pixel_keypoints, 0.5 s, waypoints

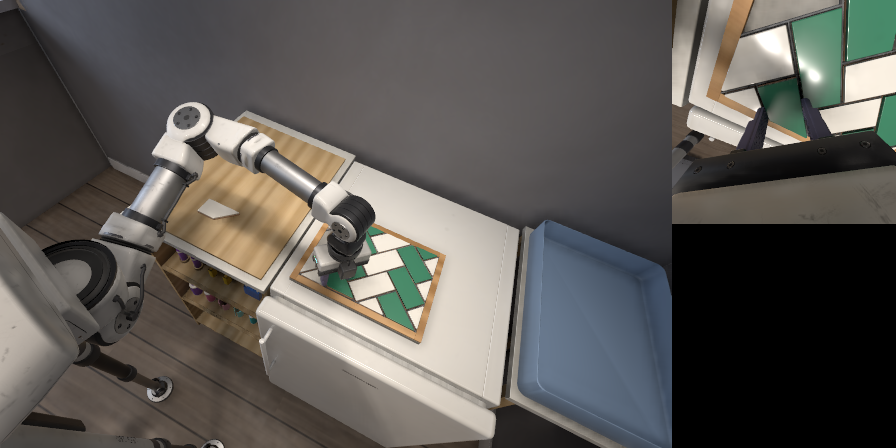R -1 122 725, -13 59 80, 93 -20 29, 47. Base. Camera 1537, 13 -59 -80

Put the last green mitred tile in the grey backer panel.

R506539506482585502515571508
